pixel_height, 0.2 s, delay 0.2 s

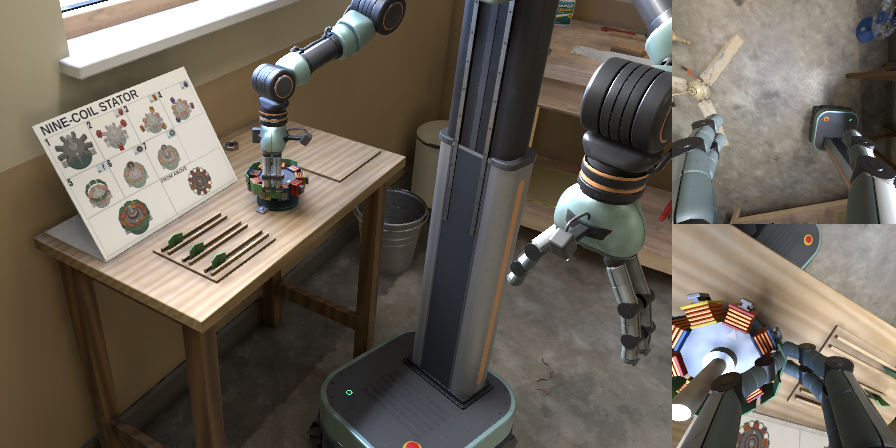R -113 754 1311, 0 100 -10, -4 -10 -99, 0, tips 0 -6 145, 12 5 146, -12 5 146. L 271 460 556, 0 100 0, -65 0 76, 126, tips 0 75 145, 12 -74 147, -12 -74 147. Base. Camera 835, 2 54 84, 100 -4 0

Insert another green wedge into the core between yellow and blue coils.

R273181091500500500501t500496500i500504500m500504500 L573307375500500500500 B500500500
